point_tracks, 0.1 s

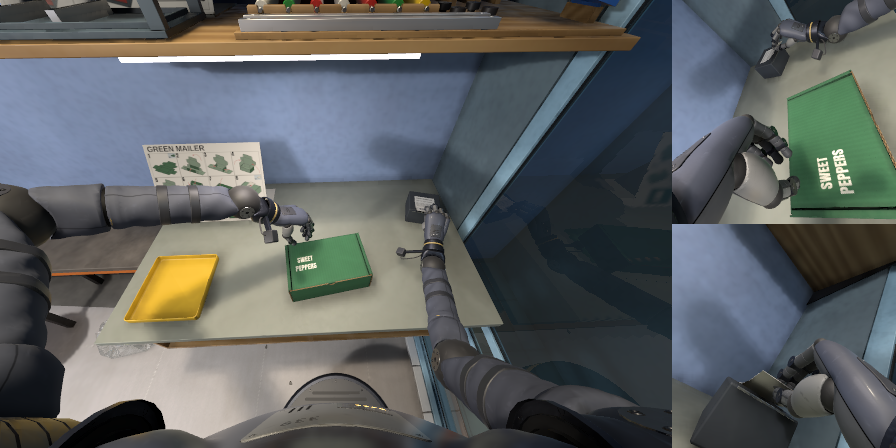R 337 -45 827, 20 -45 87, 8 -88 -48, 0, tips 15 44 124, 21 54 125, 4 55 125, -12 51 121, -27 52 109. L -107 44 667, 0 64 77, -85 41 -34, 24, tips 15 -27 124, 21 -66 125, 4 -66 126, -12 -67 122, -27 -69 109. Base. Head 0 50. Camera 703, 0 -64 -77
0: (432.0, 225.9, 0.723)
1: (425.6, 213.2, 0.832)
2: (427.1, 208.3, 0.823)
3: (0.015, 0.044, 0.124)
4: (0.021, 0.054, 0.125)
5: (0.004, 0.055, 0.125)
6: (-0.012, 0.051, 0.121)
7: (-0.027, 0.052, 0.109)
10: (293.3, 210.3, 0.575)
11: (292.4, 241.1, 0.660)
12: (305.7, 234.7, 0.675)
13: (0.015, -0.027, 0.124)
14: (0.021, -0.066, 0.125)
15: (0.004, -0.066, 0.126)
16: (-0.012, -0.067, 0.122)
17: (-0.027, -0.069, 0.109)
base: (0.000, 0.000, 0.000)
head: (-0.001, 0.874)

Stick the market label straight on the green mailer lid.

0: (435.9, 220.1, 0.690)
1: (428.7, 207.6, 0.799)
2: (430.3, 202.4, 0.789)
3: (0.017, 0.063, 0.115)
4: (0.020, 0.044, 0.121)
5: (0.005, 0.049, 0.123)
6: (-0.012, 0.049, 0.120)
10: (293.2, 210.3, 0.575)
11: (292.2, 241.2, 0.659)
12: (305.7, 234.7, 0.674)
13: (0.016, -0.027, 0.124)
